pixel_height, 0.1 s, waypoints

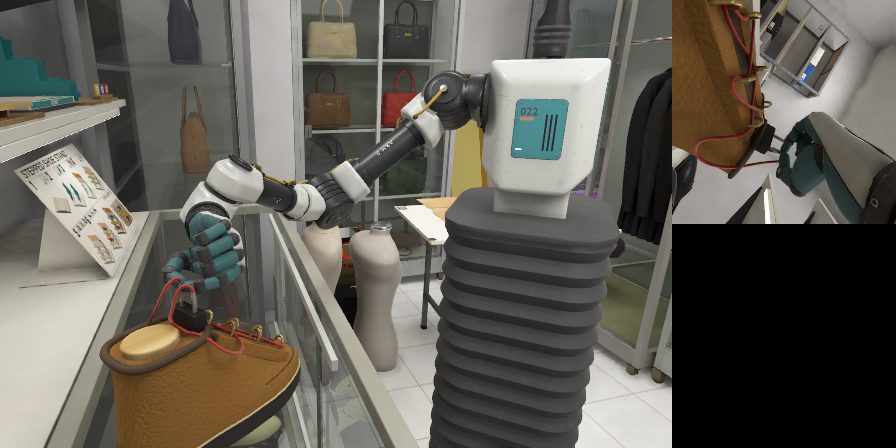R -186 233 481, -39 8 -92, 92 -3 -40, 0, tips 16 39 107, 19 53 110, 7 45 62, -10 43 56, -22 42 51. Base. Camera 446, 0 31 95, 100 0 0

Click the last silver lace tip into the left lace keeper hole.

R177288210500500499500t505525481i506476478m500500500r500500500l500500500 B500500500
